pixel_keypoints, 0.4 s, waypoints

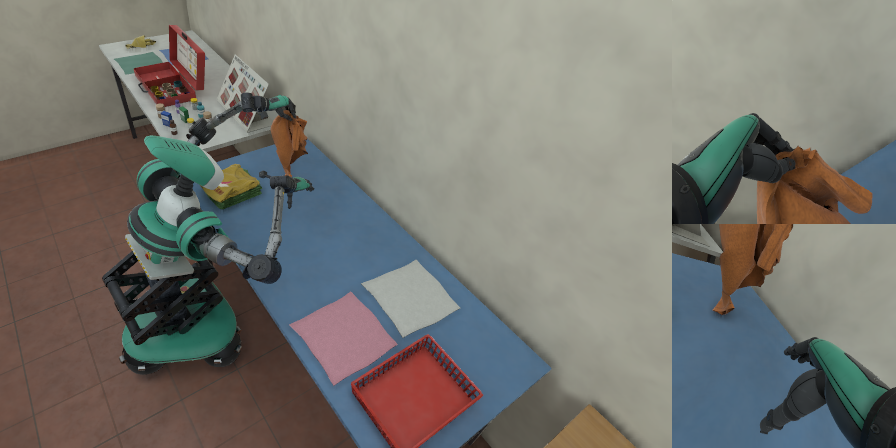R -163 -116 1822, 2 60 80, 51 -69 51, 96, tips 15 -12 123, 21 105 124, 4 106 125, -13 107 122, -28 103 103. L -195 -478 1915, 43 41 80, -76 65 7, 3, tips 16 -35 125, 22 -53 127, 3 -53 127, -13 -48 122, -28 -49 109. Base. Camera 1395, 7 -71 -70

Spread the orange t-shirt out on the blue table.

R458428500453471500468444500t500500500i500501500m500500499r500501500l500502499 L441312499455339499456337499t505457477i496526487m502514492r500501499l500500500 B500500500
